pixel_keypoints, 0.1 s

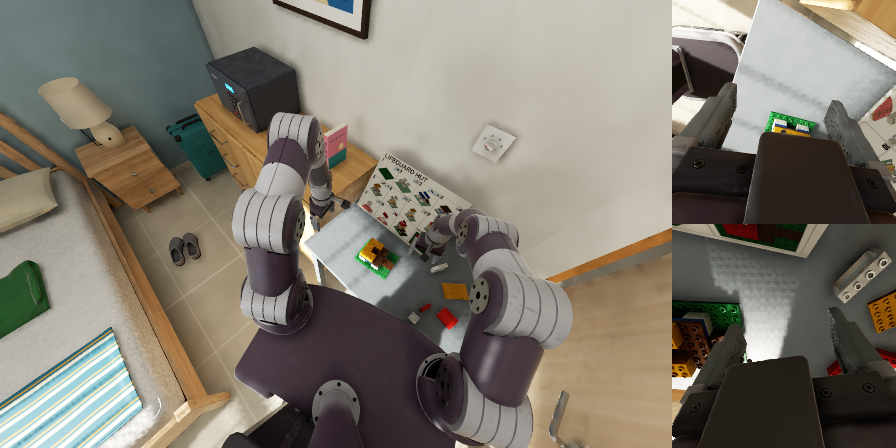R 349 125 908, -1 54 84, 91 36 -22, 88. L -48 -22 877, 0 52 85, 51 -73 45, 94. Base. Camera 935, 0 -53 -85

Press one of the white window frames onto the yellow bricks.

R607529503581549492608551514 L485462500494475500479506500 B500500500
